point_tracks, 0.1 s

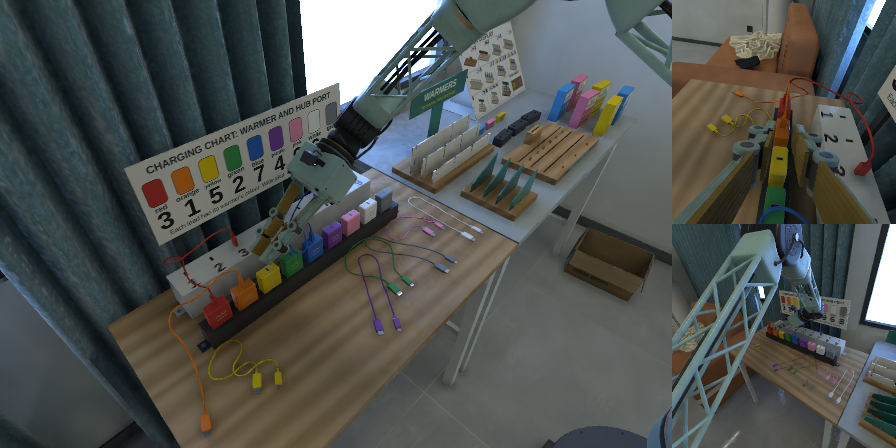R -149 53 823, -59 81 -5, -69 -47 55, 25. Camera 744, -2 -75 -66
0: (298.5, 202.3, 0.830)
1: (271.3, 253.1, 0.811)
2: (258.8, 242.5, 0.836)

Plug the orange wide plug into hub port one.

0: (298.1, 202.1, 0.828)
1: (271.0, 253.1, 0.810)
2: (258.6, 242.5, 0.835)
